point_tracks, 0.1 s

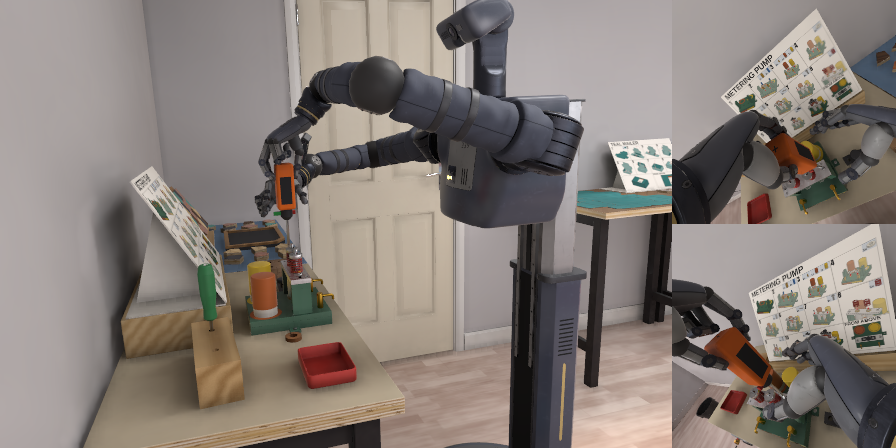R -129 -55 1184, 24 58 -78, -97 10 -23, 85, tips 15 -3 124, 21 95 127, 4 98 125, -13 98 121, -28 98 105. L -123 -117 1116, 3 97 22, 97 -9 24, 36, tips 14 -22 124, 23 -72 125, 5 -73 125, -10 -43 56, -22 -42 51. Base. Camera 426, -5 -98 -20
0: (276.2, 176.7, 1.277)
1: (303.9, 199.2, 1.196)
2: (262.2, 202.8, 1.172)
3: (0.015, -0.003, 0.124)
4: (0.021, 0.095, 0.127)
5: (0.004, 0.098, 0.125)
6: (-0.013, 0.098, 0.121)
7: (-0.028, 0.098, 0.105)
10: (279.8, 120.9, 1.090)
11: (294.6, 172.4, 1.123)
12: (270.9, 173.9, 1.110)
13: (0.014, -0.022, 0.124)
14: (0.023, -0.072, 0.125)
15: (0.005, -0.073, 0.125)
16: (-0.010, -0.043, 0.056)
17: (-0.022, -0.042, 0.051)
base: (0.000, 0.000, 0.000)

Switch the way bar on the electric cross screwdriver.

0: (277.6, 179.9, 1.265)
1: (305.6, 202.8, 1.184)
2: (263.5, 206.5, 1.160)
4: (0.021, 0.099, 0.125)
5: (0.004, 0.097, 0.125)
6: (-0.013, 0.097, 0.121)
7: (-0.028, 0.098, 0.106)
10: (279.9, 120.4, 1.090)
11: (291.6, 172.1, 1.121)
12: (274.2, 173.1, 1.111)
13: (0.016, -0.051, 0.115)
14: (0.022, -0.057, 0.121)
15: (0.005, -0.058, 0.120)
16: (-0.010, -0.043, 0.055)
17: (-0.021, -0.041, 0.051)
